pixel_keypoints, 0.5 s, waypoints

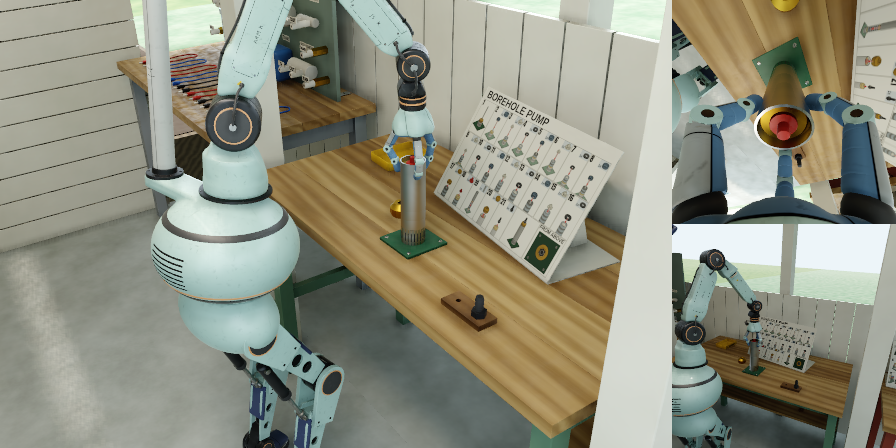R 179 -130 1608, 6 87 49, 92 14 -36, 53, tips 0 -35 146, 31 17 146, -28 18 146. Base. Camera 880, -6 -87 -49

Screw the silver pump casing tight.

R575342500568409505584420496t500519494i475494491m516477490 B500500500
